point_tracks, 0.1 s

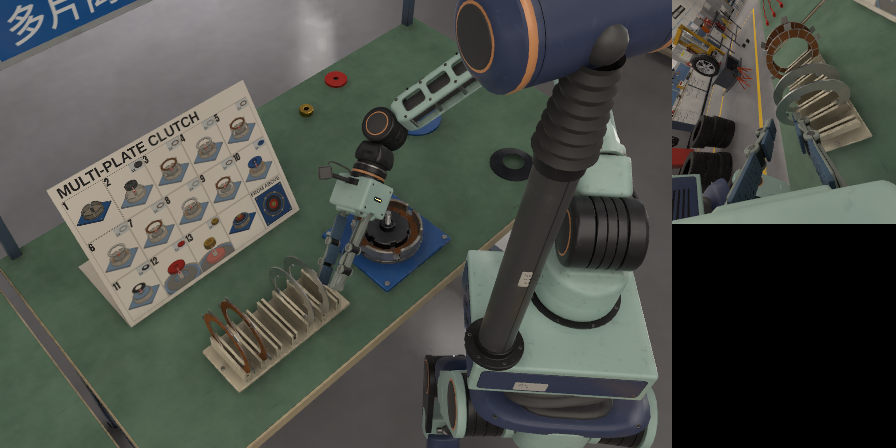R -7 92 1237, -34 94 -5, -59 -18 79, 32. Base. Camera 1130, 0 -63 -78
0: (353.9, 211.4, 1.243)
1: (339.6, 277.7, 1.217)
2: (322.8, 270.9, 1.258)
base: (0.000, 0.000, 0.000)

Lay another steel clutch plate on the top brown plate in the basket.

0: (352.0, 218.3, 1.241)
1: (337.3, 284.8, 1.216)
2: (320.6, 277.5, 1.257)
